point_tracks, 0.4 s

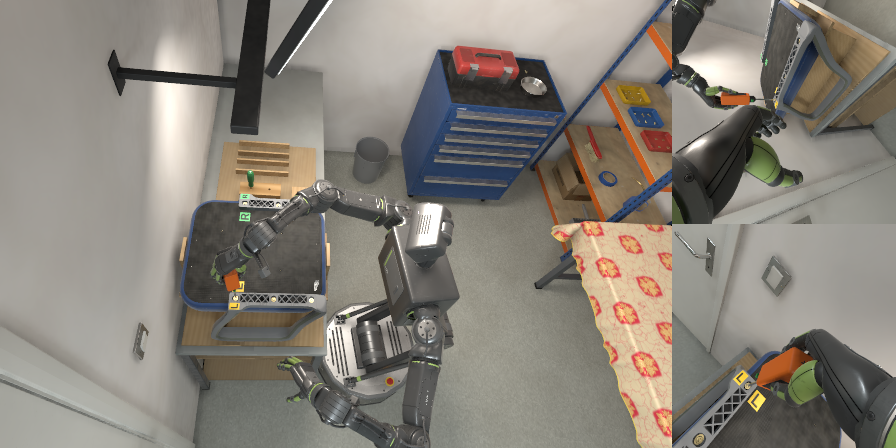R -326 168 1332, -13 52 84, -94 21 -27, 36, tips 15 22 124, 22 72 126, 4 74 125, -13 65 121, -27 68 109. L -137 467 1256, -68 46 57, 14 85 -52, 73, tips 15 -3 125, 21 -91 126, 4 -91 125, -13 -91 122, -27 -92 108. Base. Camera 2486, 13 -52 -84
0: (227.0, 259.5, 1.231)
1: (239.2, 274.7, 1.340)
2: (221.0, 279.0, 1.325)
3: (0.015, 0.022, 0.124)
4: (0.022, 0.072, 0.126)
5: (0.004, 0.074, 0.125)
6: (-0.013, 0.065, 0.121)
7: (-0.027, 0.068, 0.109)
10: (315.0, 371.5, 1.187)
11: (289.6, 399.0, 1.232)
12: (287.1, 366.0, 1.280)
13: (0.015, -0.003, 0.125)
14: (0.021, -0.091, 0.126)
15: (0.004, -0.091, 0.125)
16: (-0.013, -0.091, 0.122)
17: (-0.027, -0.092, 0.108)
base: (0.000, 0.000, 0.000)

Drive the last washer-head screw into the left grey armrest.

0: (227.3, 259.7, 1.234)
1: (236.9, 275.5, 1.341)
2: (223.8, 278.6, 1.330)
3: (0.019, 0.064, 0.106)
4: (0.021, 0.047, 0.118)
5: (0.004, 0.059, 0.120)
6: (-0.012, 0.062, 0.120)
10: (314.9, 371.5, 1.187)
11: (289.6, 399.0, 1.232)
12: (287.1, 366.1, 1.280)
13: (0.015, -0.002, 0.125)
16: (-0.013, -0.091, 0.121)
